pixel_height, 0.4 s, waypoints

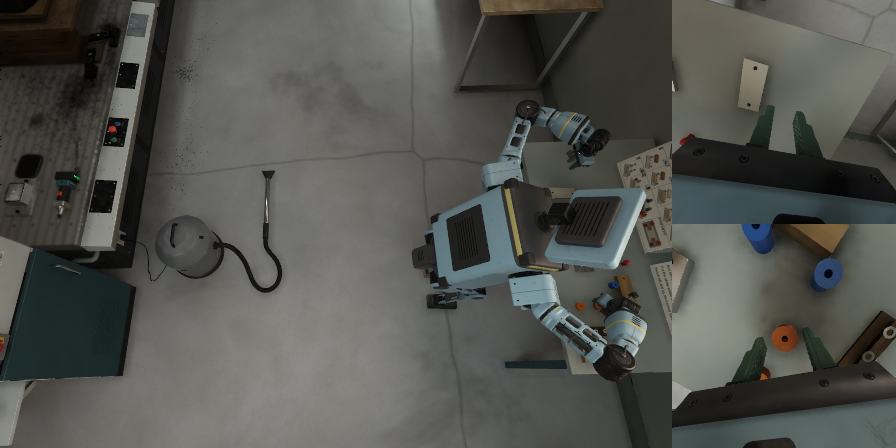R 1145 1760 253, 17 97 19, 72 0 -70, 50. L 1074 1625 890, 0 100 0, -2 0 100, 27. Base. Camera 1793, -2 94 35, 100 2 0

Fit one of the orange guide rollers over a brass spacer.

R598305015500500500500 L570163168 B500500500
